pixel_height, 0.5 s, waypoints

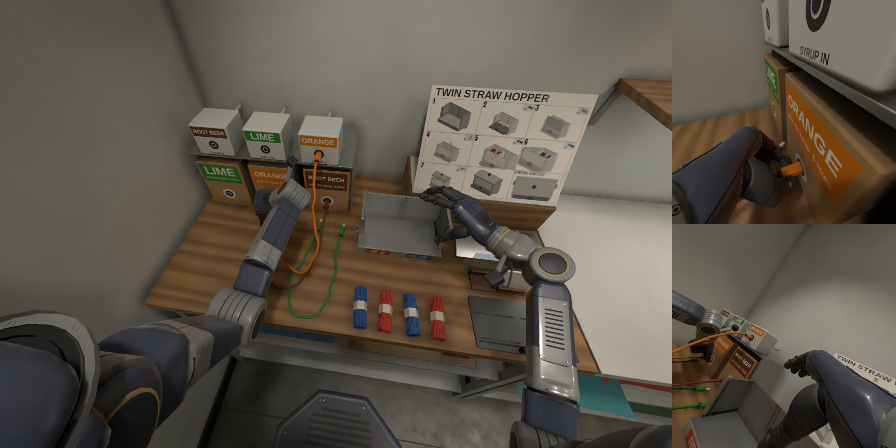R 233 470 406, -50 67 55, -34 -74 58, 96, tips 15 -12 123, 21 106 124, 4 106 125, -13 107 122, -28 104 102. L -202 614 600, 8 84 54, 99 0 -14, 5, tips 15 -34 124, 16 -62 126, 7 -45 63, -10 -43 56, -22 -42 51. Base. Camera 675, 0 77 63, 100 0 0

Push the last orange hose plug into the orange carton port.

R431217204t500500500r500500500 L275201062500500500510t500507500i500494499m500501504r500501504l500501503
